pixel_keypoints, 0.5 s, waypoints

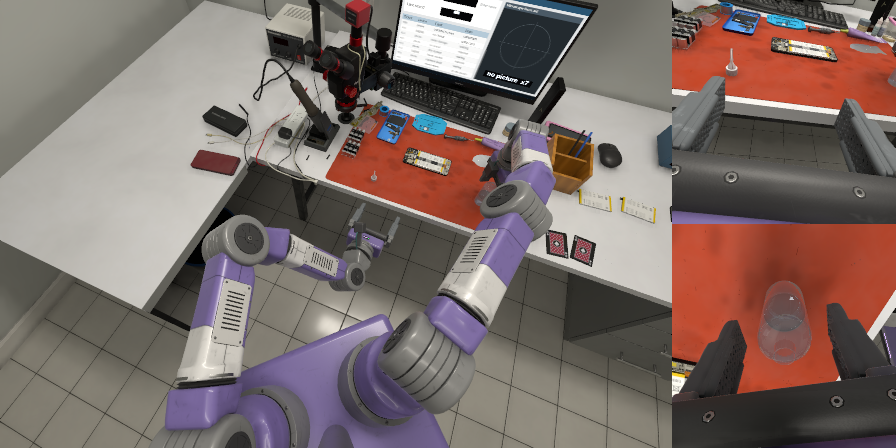R 471 -108 986, 0 48 88, 8 87 -48, 70. L 123 -24 916, 43 -69 58, 90 39 -21, 94. Camera 885, 0 -48 -88

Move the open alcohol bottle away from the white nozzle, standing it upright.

R683382398
